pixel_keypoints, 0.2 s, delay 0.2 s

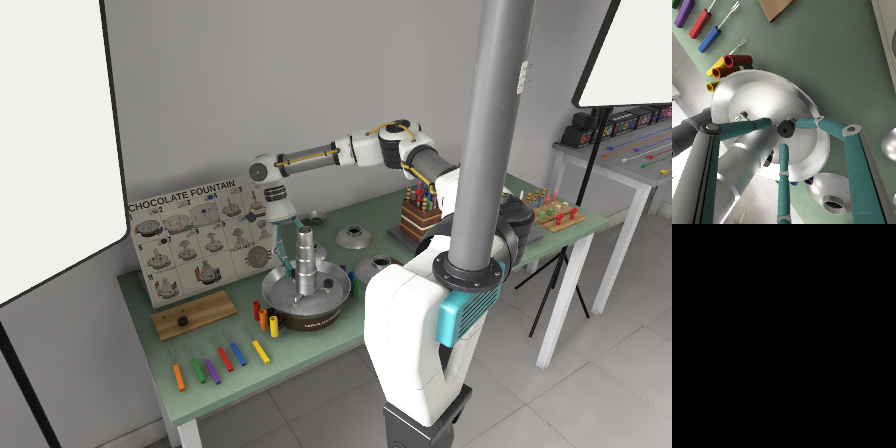R -117 126 1330, 21 96 20, 46 -28 84, 43, tips 0 -28 199, 23 15 199, -24 14 199. Base. Camera 907, 1 -85 -52

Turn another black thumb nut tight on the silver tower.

R446507497450575493462561501t500500500i502500500m500500500 B500500500
